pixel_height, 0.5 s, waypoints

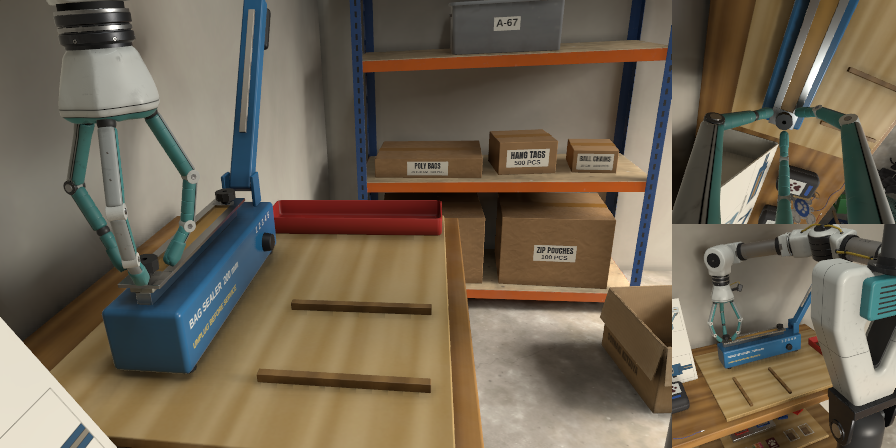R -202 218 482, 0 100 0, 94 0 -33, 38, tips 0 -25 200, 22 13 200, -22 13 199. Base. Camera 349, -2 36 93, 100 6 0

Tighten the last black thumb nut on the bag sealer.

R143260132500356500499t500500500i500500500m501499500 B500500500
